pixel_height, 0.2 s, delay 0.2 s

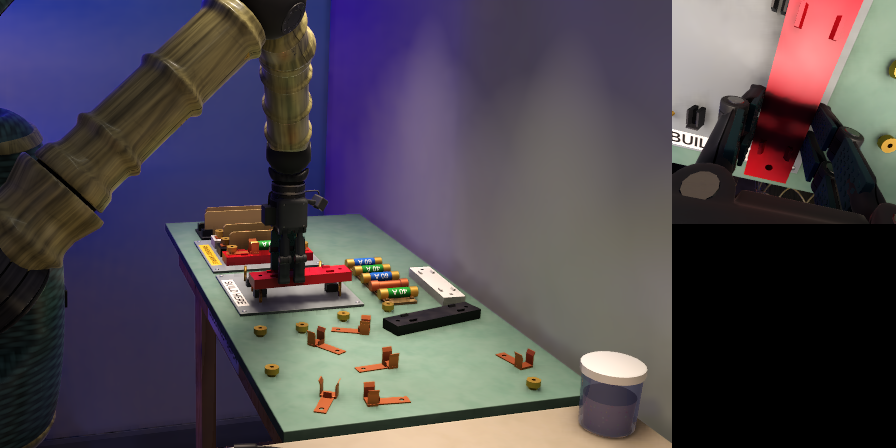R -74 553 1712, 1 100 0, 32 0 -95, 46. Base. Camera 621, 1 26 97, 100 -3 0

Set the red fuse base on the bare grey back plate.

R286273059500500500495 B500500500
